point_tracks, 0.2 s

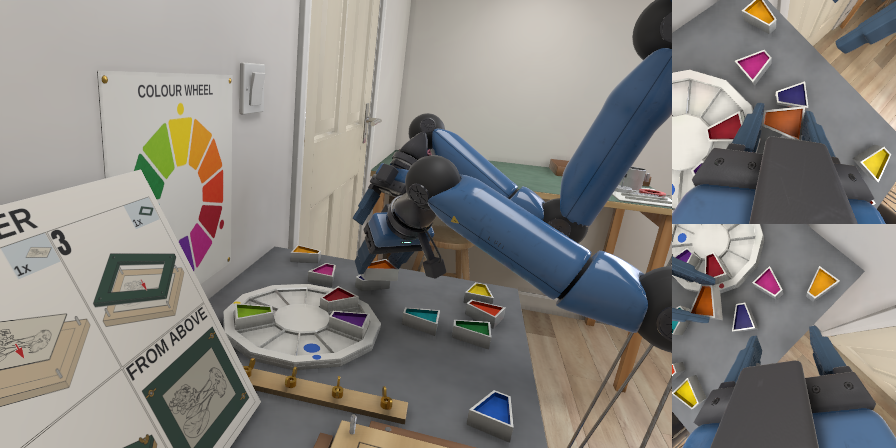R 75 -3 984, -51 85 -9, -60 -29 75, 70. L 74 68 840, -27 56 78, 93 -4 35, 55. Base. Camera 1182, 7 -95 -30
0: (401.0, 172.3, 0.995)
1: (386.7, 228.1, 0.951)
2: (357.8, 215.6, 1.018)
10: (403.4, 223.3, 0.746)
11: (396.3, 260.2, 0.853)
12: (357.6, 263.2, 0.826)
base: (0.000, 0.000, 0.000)

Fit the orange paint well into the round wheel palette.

0: (401.0, 172.3, 0.994)
1: (386.7, 228.1, 0.950)
2: (357.8, 215.6, 1.018)
10: (401.1, 222.9, 0.747)
11: (383.8, 259.5, 0.851)
12: (353.4, 264.3, 0.819)
